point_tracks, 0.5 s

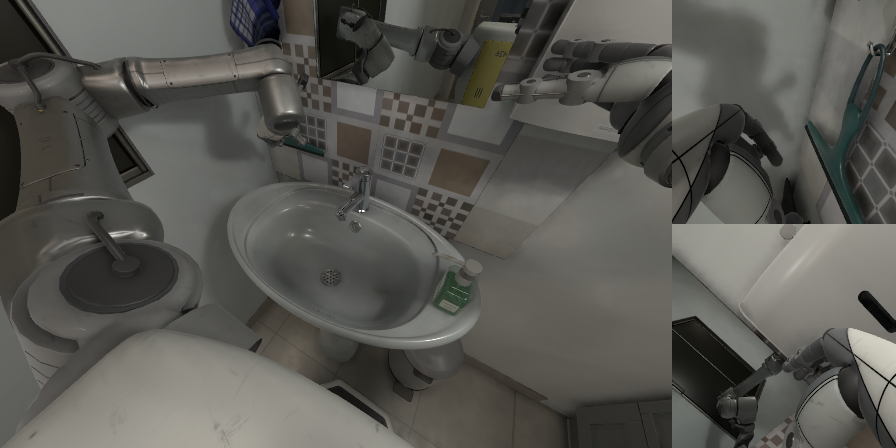R 232 -178 261, -60 -53 61, 79 -51 34, 104, tips 9 -10 133, 25 112 135, 7 113 135, -11 113 131. L -134 -244 660, 30 12 94, 91 27 -33, 33, tips 14 -17 124, 17 -84 125, 7 -47 80, -11 -44 71. Camera 1389, 0 -67 -74
0: (699.8, 85.2, 0.188)
1: (507.4, 85.1, 0.240)
2: (560.7, 54.7, 0.282)
3: (0.009, -0.010, 0.133)
4: (0.025, 0.112, 0.135)
5: (0.007, 0.113, 0.135)
6: (-0.011, 0.113, 0.131)
10: (264.3, 115.8, 0.546)
11: (296.7, 140.7, 0.651)
12: (281.5, 138.1, 0.668)
13: (0.014, -0.017, 0.124)
14: (0.017, -0.084, 0.125)
15: (0.007, -0.047, 0.080)
16: (-0.011, -0.044, 0.071)

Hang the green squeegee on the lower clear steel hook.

0: (698.5, 85.1, 0.189)
1: (506.6, 85.0, 0.240)
2: (560.0, 54.5, 0.282)
10: (266.1, 115.7, 0.533)
11: (298.9, 141.5, 0.637)
12: (283.2, 138.8, 0.655)
13: (0.014, -0.016, 0.124)
